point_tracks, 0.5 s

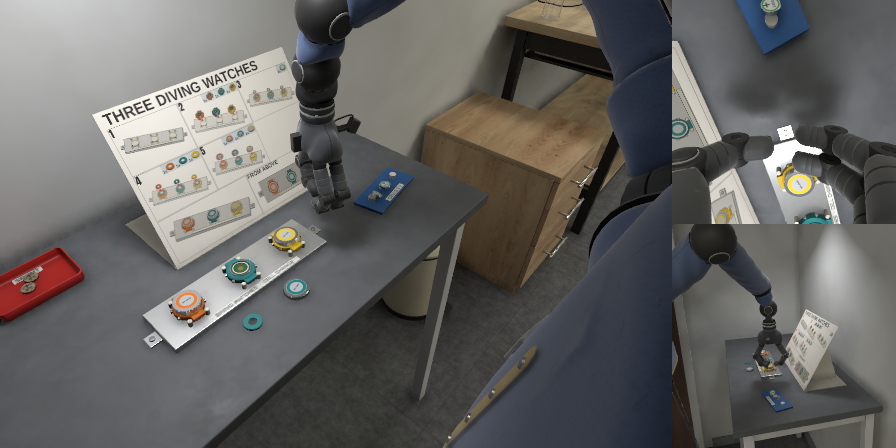R -33 -48 915, -1 76 64, 46 58 -68, 19, tips 0 -21 159, 15 20 160, -15 19 160. Base. Camera 1511, 0 -76 -65
0: (316.9, 144.5, 0.838)
1: (313.7, 192.9, 0.928)
2: (322.3, 203.6, 0.902)
3: (0.000, -0.021, 0.159)
4: (0.015, 0.020, 0.160)
5: (-0.015, 0.019, 0.160)
base: (0.000, 0.000, 0.000)

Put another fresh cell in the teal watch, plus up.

0: (368.4, 121.8, 0.901)
1: (359.5, 169.3, 0.991)
2: (371.6, 177.8, 0.967)
5: (-0.015, 0.020, 0.160)
